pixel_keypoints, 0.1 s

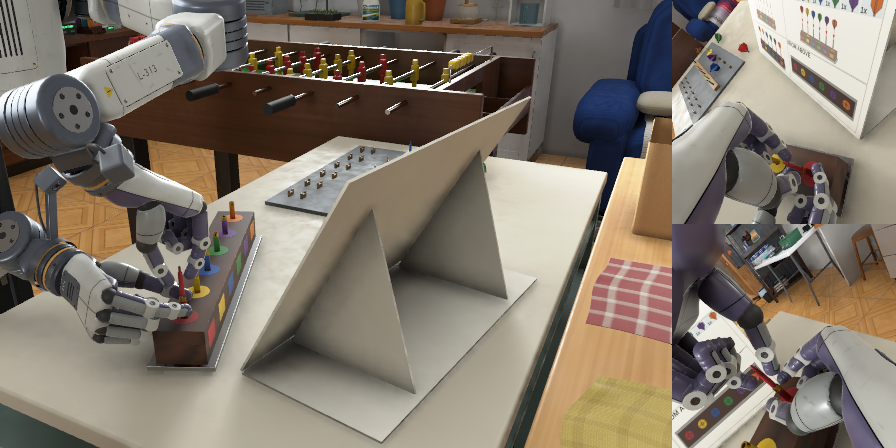R -181 90 742, 95 18 27, 18 39 -90, 8, tips 15 31 124, 15 64 126, 7 44 71, -10 40 68, -22 40 59. L -179 55 729, 1 92 39, -75 27 -60, 4, tips 15 -33 124, 15 -61 125, 7 -44 75, -10 -41 66, -22 -39 59. Base. Camera 448, 0 -92 -40

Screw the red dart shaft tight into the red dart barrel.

R237591499347604502346625497t500500500i500500500m500500501r499501501l501499501 L332423500336576502351567499t500500500i500500500m500500500r500500500l500500500 B500500500
